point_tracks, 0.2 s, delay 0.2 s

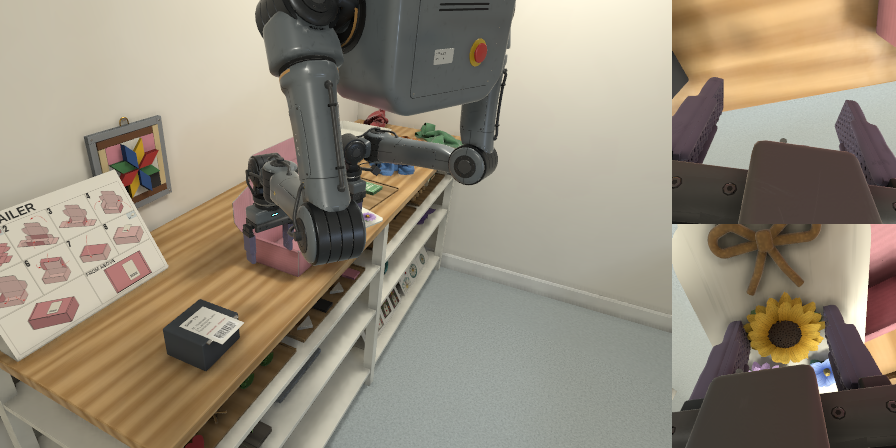R 33 -23 1367, -4 88 47, -64 -38 66, 62. L -160 64 1127, -3 88 47, 77 -28 58, 94. Base. Camera 1586, 3 -88 -47
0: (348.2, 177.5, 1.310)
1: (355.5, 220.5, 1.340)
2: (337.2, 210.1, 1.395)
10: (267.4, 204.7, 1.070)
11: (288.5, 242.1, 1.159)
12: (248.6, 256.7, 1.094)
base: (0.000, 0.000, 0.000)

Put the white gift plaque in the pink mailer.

0: (317.5, 178.4, 1.294)
1: (325.1, 221.7, 1.325)
2: (308.7, 211.7, 1.376)
10: (267.3, 204.6, 1.070)
11: (288.4, 242.1, 1.159)
12: (248.5, 256.7, 1.094)
